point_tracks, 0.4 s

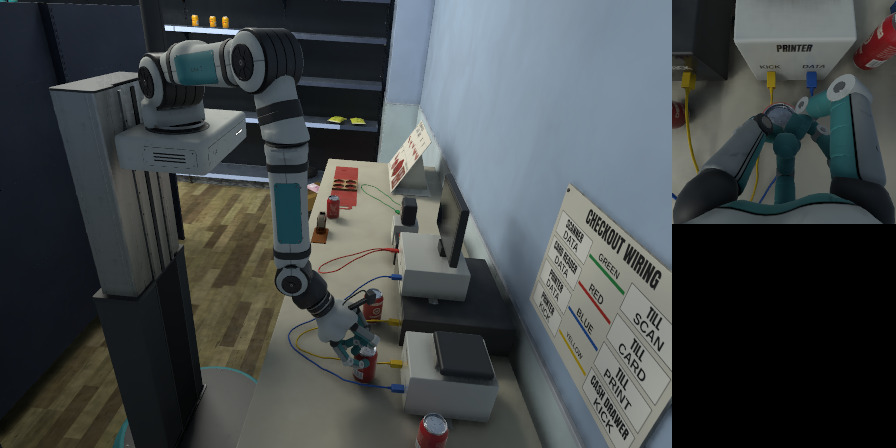R 66 286 913, 61 73 32, -69 68 -23, 28, tips 0 17 119, 19 -10 106, 20 18 146, 14 -17 87, -33 -17 149. Base. Camera 760, 5 -88 -46
0: (331.8, 315.5, 0.875)
1: (371.6, 342.4, 0.919)
2: (357.1, 358.7, 0.908)
3: (0.000, 0.017, 0.119)
4: (0.019, -0.010, 0.106)
5: (0.020, 0.018, 0.146)
6: (0.014, -0.017, 0.087)
7: (-0.033, -0.017, 0.149)
base: (0.000, 0.000, 0.000)

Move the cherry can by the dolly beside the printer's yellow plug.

0: (331.4, 317.5, 0.877)
1: (372.0, 343.2, 0.922)
2: (355.4, 361.5, 0.910)
3: (0.000, 0.017, 0.118)
4: (0.019, -0.010, 0.105)
5: (0.027, 0.029, 0.144)
6: (0.013, -0.017, 0.093)
7: (-0.044, -0.019, 0.149)
base: (0.000, 0.000, -0.001)
